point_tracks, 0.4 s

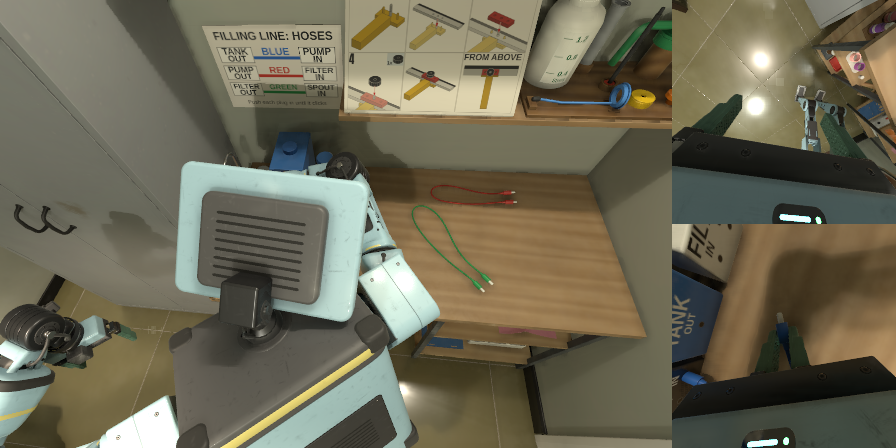R -147 15 1154, 47 29 83, 42 75 -50, 15. L -550 301 788, 6 53 85, 85 -47 23, 110. Base. Camera 1030, -6 -53 -85
0: (271.5, 216.8, 1.054)
1: (291.3, 223.6, 1.163)
2: (294.8, 231.0, 1.145)
10: (68.1, 336.8, 0.687)
11: (132.6, 333.7, 0.803)
12: (77.7, 363.7, 0.774)
base: (0.000, 0.000, 0.000)

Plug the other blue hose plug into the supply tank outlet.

0: (273.8, 218.0, 1.021)
1: (288.8, 222.5, 1.137)
2: (293.3, 225.3, 1.129)
10: (68.1, 336.7, 0.687)
11: (132.6, 333.6, 0.804)
12: (77.7, 363.6, 0.774)
